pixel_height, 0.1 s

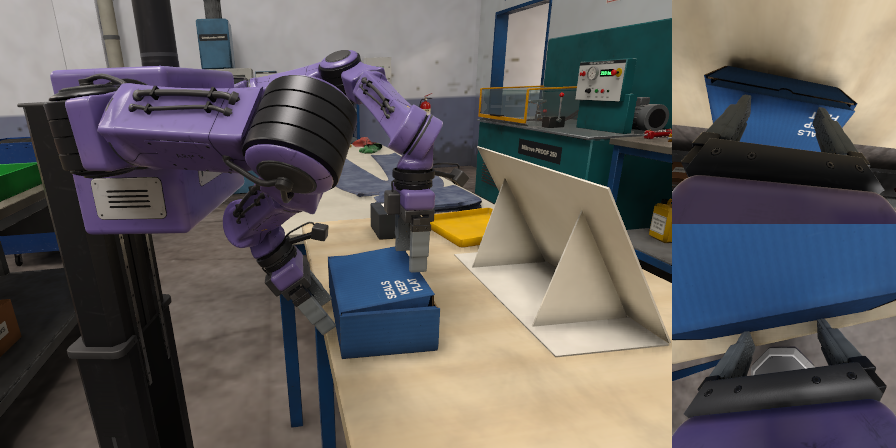R -36 390 688, 54 84 4, 9 0 -100, 88. L 121 292 705, -2 100 -1, 10 0 -99, 88. Base. Camera 413, -1 31 95, 100 4 0

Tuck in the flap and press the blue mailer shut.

L392260109500500505500 B500500500
